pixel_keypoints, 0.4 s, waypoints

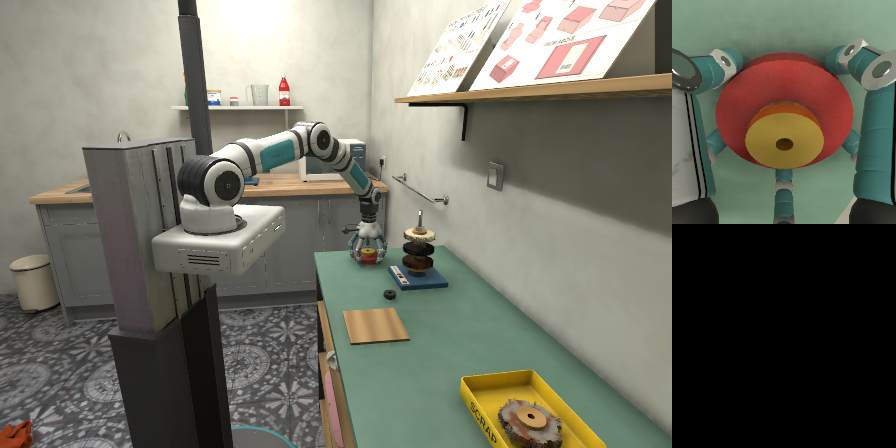R 130 130 1484, 0 95 30, 61 -24 75, 106, tips 0 -62 147, 59 -19 147, 36 49 147, -35 49 147, -58 -19 147. Base. Camera 1413, 0 -95 -30

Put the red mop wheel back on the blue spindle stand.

R532503499523552504538539495t500525496i464512492m478469492r522470491l535511491
